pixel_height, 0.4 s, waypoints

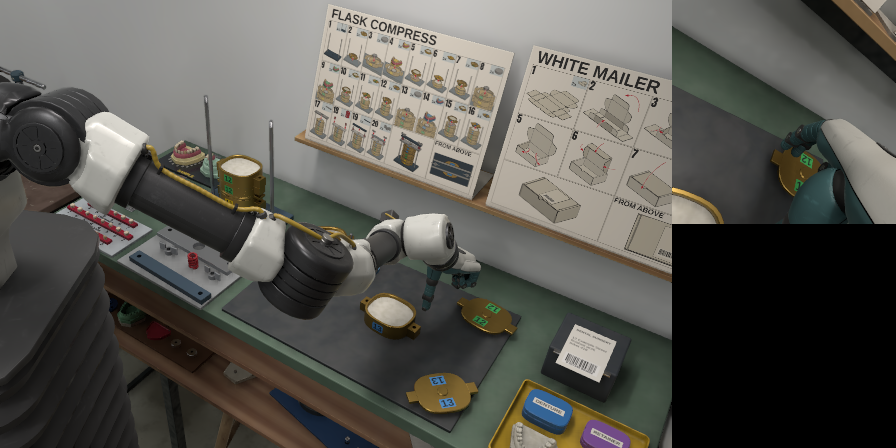R 247 851 948, 0 100 0, 70 0 71, 90, tips 15 -5 125, 24 100 125, 7 100 125, -10 40 66, -22 39 60. Base. Camera 934, 3 59 80, 100 -5 0

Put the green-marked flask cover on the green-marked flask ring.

R442290084500500500501t500499500i500500500m500500500r500500500l500500500 B487435520
